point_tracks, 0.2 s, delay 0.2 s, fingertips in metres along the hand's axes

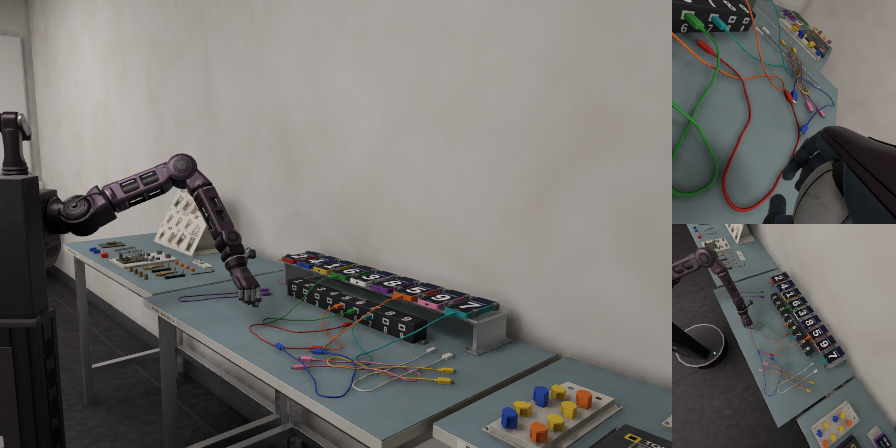R -244 237 1611, -1 99 17, 64 14 -75, 8, tips 15 25 90, 15 54 91, 5 36 62, -8 34 55, -18 33 50. Base. Camera 569, 1 -99 -17
0: (249.0, 265.1, 1.591)
1: (247.0, 304.6, 1.622)
2: (252.2, 307.1, 1.601)
3 thumb: (0.015, 0.025, 0.090)
4 index: (0.015, 0.054, 0.091)
5 middle: (0.005, 0.036, 0.062)
6 ring: (-0.008, 0.034, 0.055)
7 little: (-0.018, 0.033, 0.050)
base: (0.000, 0.000, 0.000)

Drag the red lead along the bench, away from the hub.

0: (249.5, 268.8, 1.595)
1: (247.1, 308.3, 1.625)
2: (253.1, 310.6, 1.606)
3 thumb: (0.015, 0.024, 0.090)
5 middle: (0.005, 0.037, 0.062)
7 little: (-0.017, 0.033, 0.050)
